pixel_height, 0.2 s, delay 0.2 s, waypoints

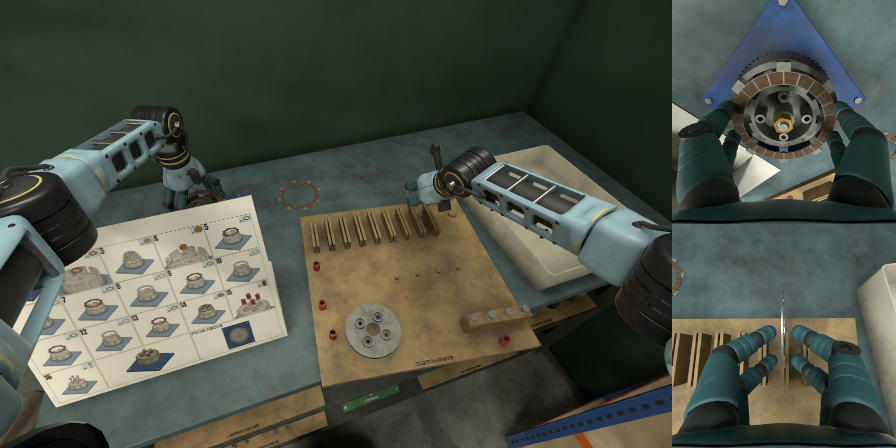R 206 534 542, -10 81 58, 99 0 17, 15, tips 19 -15 131, 19 16 131, -19 16 131, -19 -15 131. L -331 553 526, 1 100 0, 47 0 88, 100, tips 19 58 132, 19 -58 132, -19 -58 132, -19 58 132. Base. Head 10 50. Camera 645, 0 76 65, 100 0 0

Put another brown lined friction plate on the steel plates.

R420194109500500500499t500503500i500497500m500498501r500503500 L198204092500500500485t499491501i500516502m501515502r501486502 B500500500 E501500
